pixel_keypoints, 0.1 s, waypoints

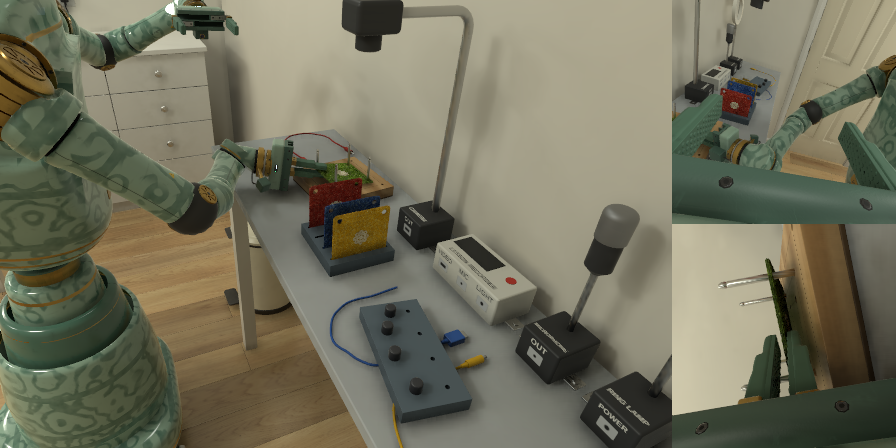R -36 -128 1108, 98 11 17, -18 86 48, 9. L -292 -451 1074, 44 57 -70, -89 16 -43, 110. Base. Camera 558, 4 -83 -55

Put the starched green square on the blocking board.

R434409501485408499483429502 L362189500 B500500500
